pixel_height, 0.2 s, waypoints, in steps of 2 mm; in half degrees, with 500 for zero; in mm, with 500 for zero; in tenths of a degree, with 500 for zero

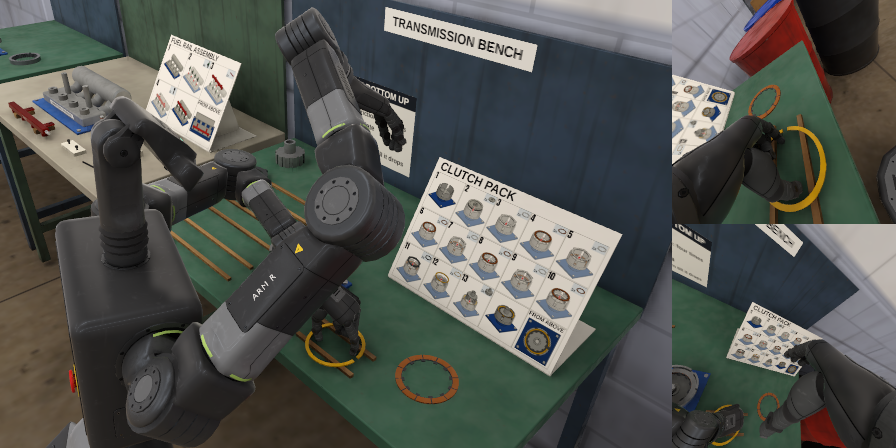R 49 441 919, 0 100 0, 90 0 43, 96, tips 15 -12 123, 21 106 124, 4 106 125, -13 107 122, -28 104 102. L 15 848 861, 0 100 0, -87 0 49, 42, tips 15 -8 125, 15 -85 125, 6 -43 75, -10 -40 66, -22 -39 60. Base. Camera 1713, 1 55 84, 100 -2 0

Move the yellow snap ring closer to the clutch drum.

R359146636500500500500 L335342433500500500525t497518499i507480497m499502490r500502492l501501495
